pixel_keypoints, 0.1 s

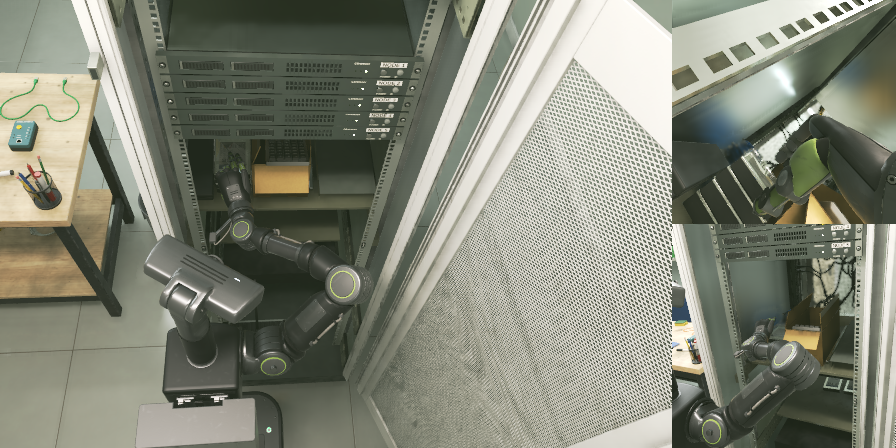R -298 -133 1457, -18 -38 91, -24 -88 -41, 37, tips 17 -8 111, 23 44 103, 5 47 104, -11 102 110, -29 98 91. Camera 1341, 10 -53 -84

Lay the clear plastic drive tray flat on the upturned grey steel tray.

R390447501395442502387410500t500500500i500500500m500500499r500500500
